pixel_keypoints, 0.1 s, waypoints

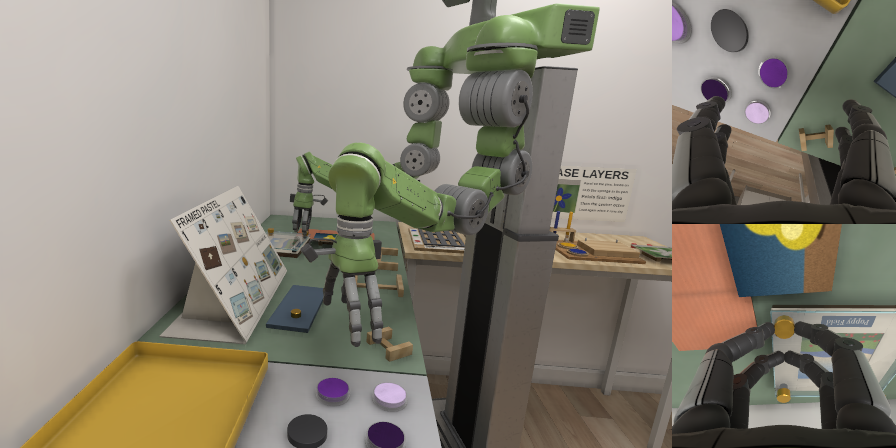R -134 22 1574, -11 96 26, -13 24 -96, 20, tips 19 -17 146, 18 19 147, -18 7 143, -18 -7 143. L 25 161 722, -4 97 25, -32 -25 91, 126, tips 18 74 147, 18 -74 147, -18 -74 147, -18 74 147. Base. Camera 478, 4 -97 -26

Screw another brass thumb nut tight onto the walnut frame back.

R468462502467505499463507511t500510496i500486495m500498499r500502499 L516539498500609499529666499 B500500500
